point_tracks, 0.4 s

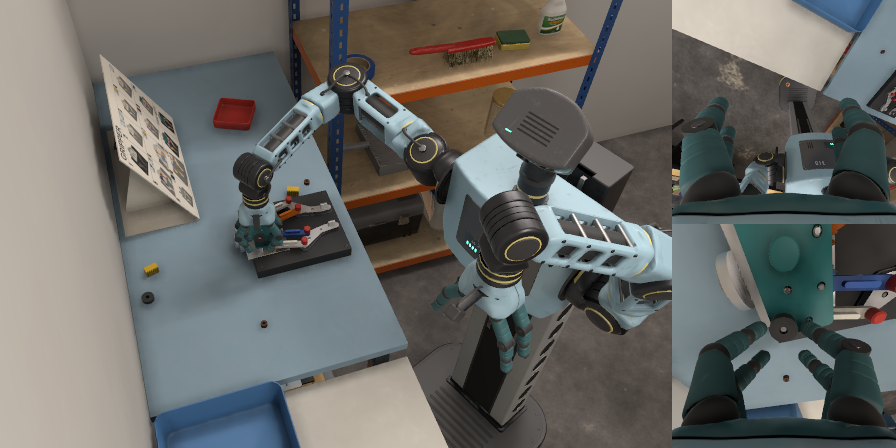R -183 43 1647, -1 71 70, 100 -4 6, 34, tips 19 -25 131, 19 25 131, -19 25 131, -19 -24 131. L 207 147 989, -2 65 76, -65 -59 48, 112, tips 19 66 131, 19 -66 131, -19 -66 131, -19 66 131. Base. Camera 1375, 2 -65 -76
0: (255.4, 204.4, 1.563)
1: (247.4, 241.6, 1.646)
2: (270.1, 240.6, 1.649)
3: (0.019, -0.025, 0.131)
4: (0.019, 0.025, 0.131)
5: (-0.019, 0.025, 0.131)
6: (-0.019, -0.024, 0.131)
10: (495.4, 276.0, 0.897)
11: (445.6, 295.9, 1.021)
12: (514.3, 356.4, 0.957)
13: (0.019, 0.066, 0.131)
14: (0.019, -0.066, 0.131)
15: (-0.019, -0.066, 0.131)
16: (-0.019, 0.066, 0.131)
base: (0.000, 0.000, 0.000)

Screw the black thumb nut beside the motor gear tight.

0: (258.3, 202.9, 1.567)
1: (260.8, 245.7, 1.638)
2: (270.1, 229.6, 1.672)
3: (0.018, -0.025, 0.131)
4: (0.019, 0.024, 0.131)
6: (-0.019, -0.025, 0.131)
10: (495.4, 275.9, 0.898)
11: (445.7, 295.8, 1.021)
12: (514.4, 356.2, 0.957)
